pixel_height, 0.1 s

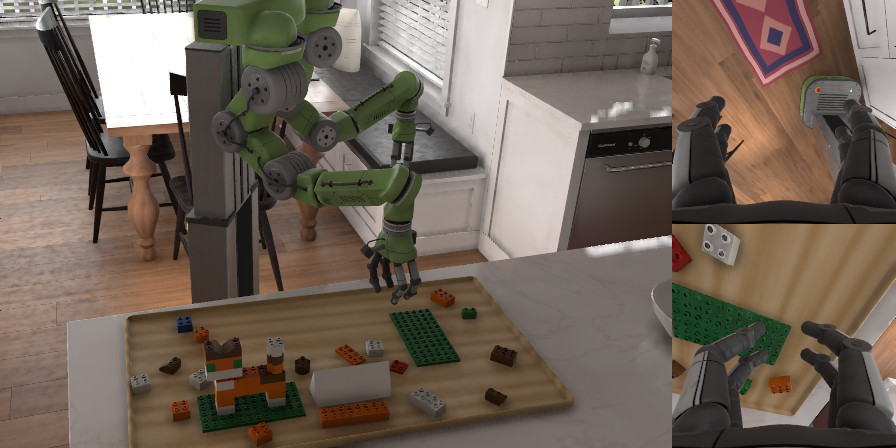R 153 896 1431, 0 100 1, -60 -1 80, 39, tips 18 -28 147, 18 27 147, -18 28 147, -18 -28 147. L 231 909 2175, 0 100 0, -20 0 -98, 126, tips 18 74 147, 18 -74 147, -18 -74 147, -18 74 147. Base. Camera 982, 1 46 89, 100 -3 0

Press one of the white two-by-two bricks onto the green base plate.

R373301084499506500501t500500500i500501499m500500499r500500500 L400165072 B500500500
